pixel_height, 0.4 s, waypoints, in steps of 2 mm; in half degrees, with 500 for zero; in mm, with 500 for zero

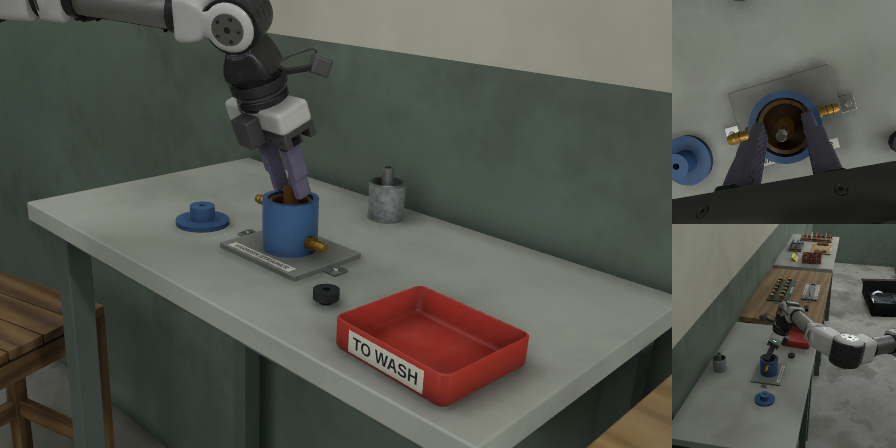R -49 284 942, 27 94 23, 67 -1 -75, 34. Camera 1241, 1 34 94, 100 -4 0

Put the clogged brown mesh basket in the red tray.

R289185477500500500466
